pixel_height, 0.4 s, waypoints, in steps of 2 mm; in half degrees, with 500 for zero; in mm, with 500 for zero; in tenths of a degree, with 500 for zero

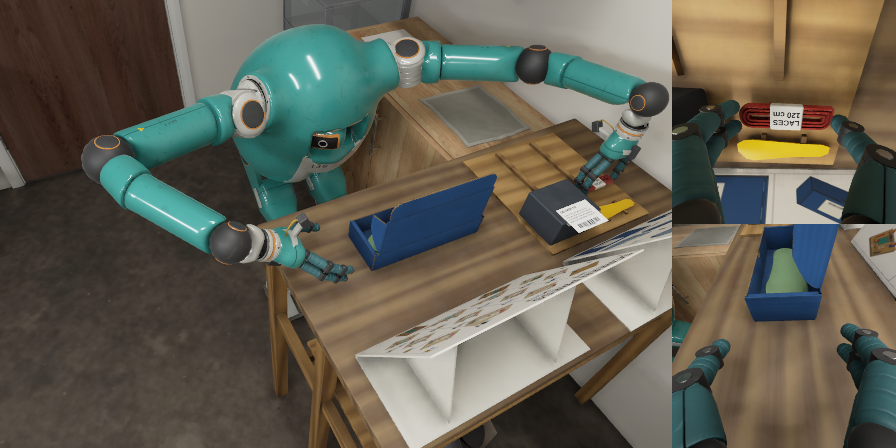R 38 800 645, 74 53 40, 47 1 -88, 116, tips 0 -67 146, 12 66 147, -12 66 147. L 699 802 898, 0 100 0, 90 0 44, 95, tips 0 59 146, 12 -54 147, -12 -54 147. Base. Camera 1716, 5 74 67, 100 -7 0

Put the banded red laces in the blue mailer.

R327249458500500500499i500500500m500500500 L571151476500500500485t500491501i500508501m500508501 B500500500
